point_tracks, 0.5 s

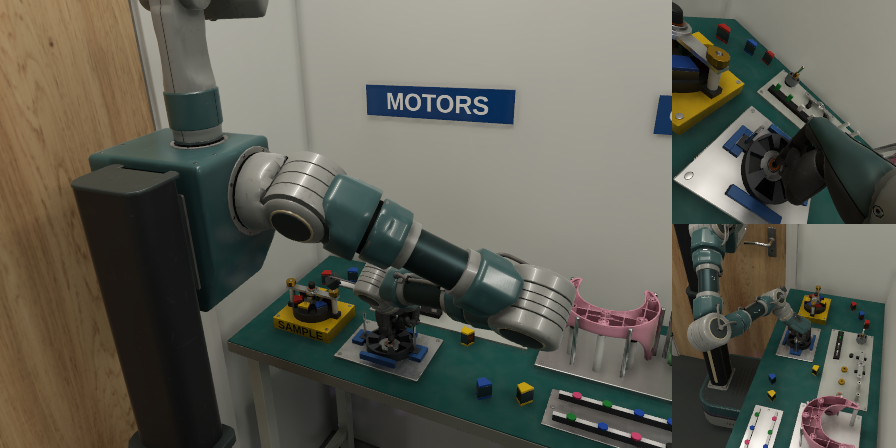R 120 241 1188, 7 91 41, 43 -40 81, 0, tips 21 45 80, 17 47 124, 6 44 74, -10 40 66, -22 38 60. Base. Camera 737, -7 -91 -41
0: (389.6, 287.6, 1.138)
1: (389.5, 338.5, 1.180)
2: (392.8, 333.3, 1.196)
3: (0.021, 0.045, 0.080)
4: (0.017, 0.047, 0.124)
5: (0.006, 0.044, 0.074)
6: (-0.010, 0.040, 0.066)
7: (-0.022, 0.038, 0.060)
base: (0.000, 0.000, 0.000)

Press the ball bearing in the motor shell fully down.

0: (389.2, 295.2, 1.144)
1: (388.9, 346.2, 1.184)
2: (392.1, 340.9, 1.200)
3: (0.021, 0.044, 0.080)
4: (0.017, 0.048, 0.124)
